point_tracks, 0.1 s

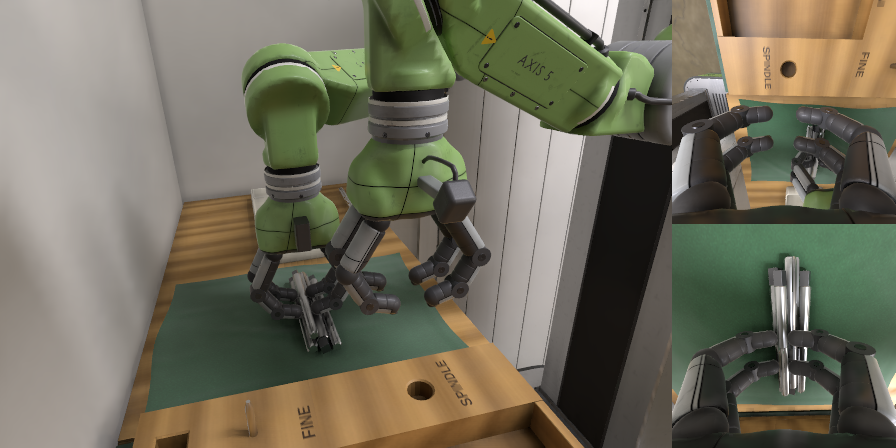R -37 103 529, 5 92 40, 98 -13 18, 9, tips 18 -14 130, 18 12 130, -18 12 130, -18 -13 131. L 62 68 393, 5 91 40, -97 13 -18, 22, tips 18 19 131, 18 -19 130, -18 -19 130, -18 19 130. Base. Camera 314, -5 -92 -40
0: (295.7, 216.7, 0.481)
1: (292.4, 309.4, 0.526)
2: (316.3, 305.3, 0.531)
3: (0.018, -0.014, 0.130)
4: (0.018, 0.012, 0.130)
5: (-0.018, 0.012, 0.130)
6: (-0.018, -0.013, 0.131)
10: (405.6, 170.2, 0.345)
11: (381.3, 301.4, 0.389)
12: (425.3, 293.8, 0.397)
13: (0.018, 0.019, 0.131)
14: (0.018, -0.019, 0.130)
15: (-0.018, -0.019, 0.130)
16: (-0.018, 0.019, 0.130)
base: (0.000, 0.000, 0.000)

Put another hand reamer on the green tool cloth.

0: (295.8, 217.1, 0.481)
1: (290.0, 310.1, 0.526)
2: (318.8, 305.2, 0.532)
3: (0.018, -0.017, 0.130)
4: (0.018, 0.017, 0.130)
5: (-0.018, 0.017, 0.130)
6: (-0.018, -0.017, 0.131)
10: (405.5, 170.2, 0.345)
11: (381.2, 301.4, 0.389)
12: (425.4, 293.7, 0.397)
14: (0.018, -0.020, 0.131)
15: (-0.018, -0.020, 0.131)
16: (-0.018, 0.020, 0.131)
